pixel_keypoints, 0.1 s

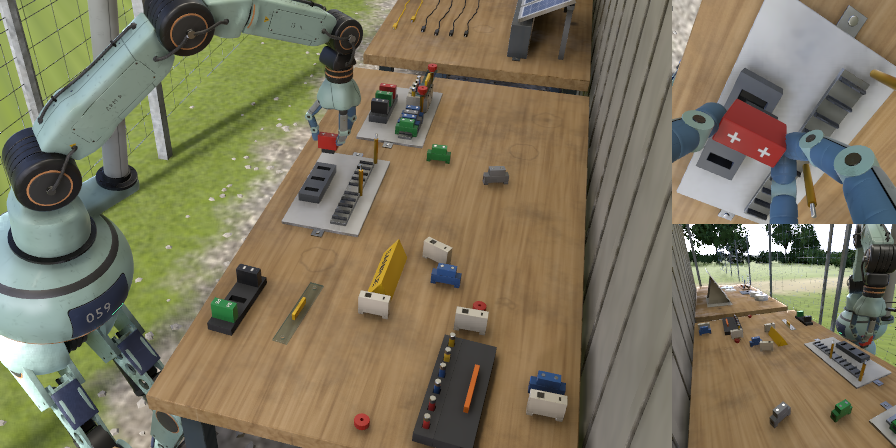R 6 -192 1627, 0 79 61, 96 18 -22, 26, tips 0 -51 146, 5 3 146, -5 3 146. Base. Camera 935, 0 -80 -60

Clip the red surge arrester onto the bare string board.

R501302501490371501512376500t500525495i475486480m525486480
